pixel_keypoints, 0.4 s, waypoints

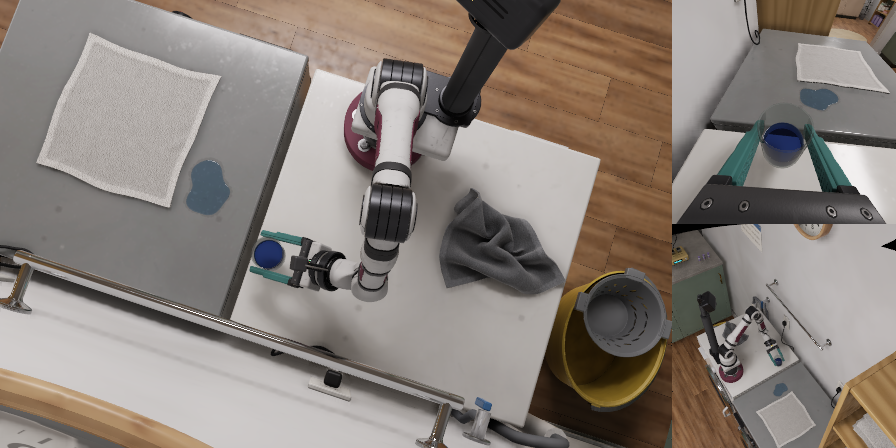R -136 53 1372, -79 -17 59, 29 -95 11, 58. Camera 1441, 0 -12 -99

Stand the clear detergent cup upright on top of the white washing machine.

R535613496482651493478593493
